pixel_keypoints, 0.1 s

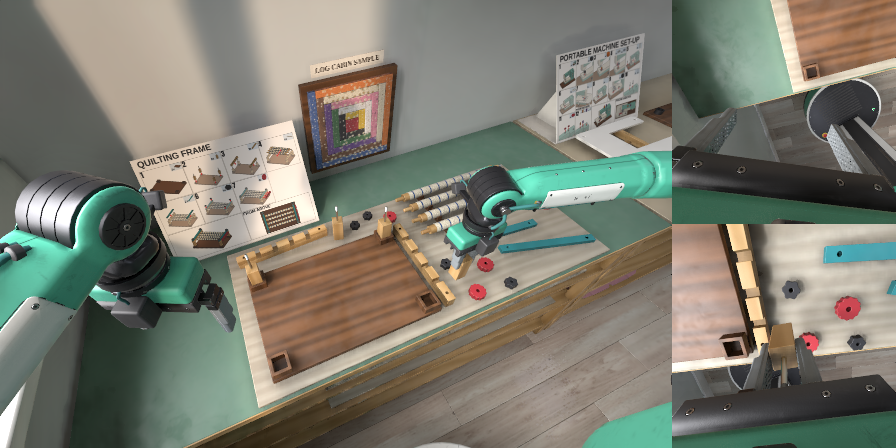R 287 82 704, 5 66 75, 91 -34 24, 27. L -206 132 426, 4 66 75, 100 1 -7, 110. Base. Camera 709, -5 -66 -75

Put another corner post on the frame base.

R629505447610562458618557449 L305570501 B500500500
